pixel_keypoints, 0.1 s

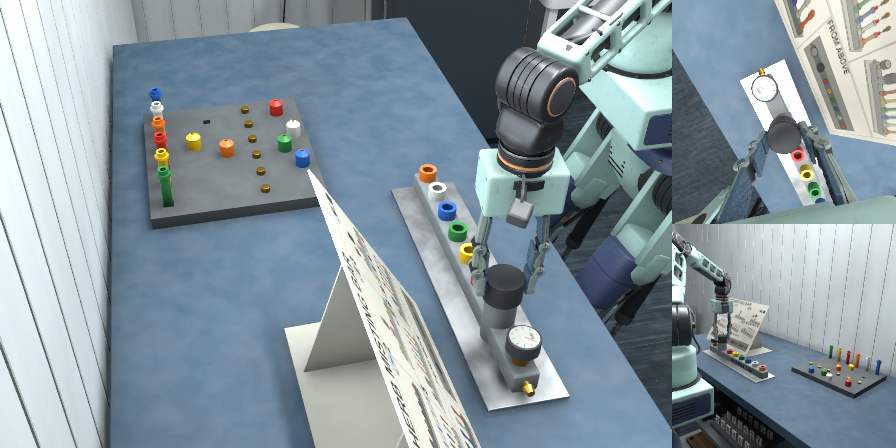R 219 69 1068, 0 78 62, -100 4 -4, 51. Base. Camera 834, -1 -78 -62

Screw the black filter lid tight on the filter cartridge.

R679468500698576500636579500 B500500500
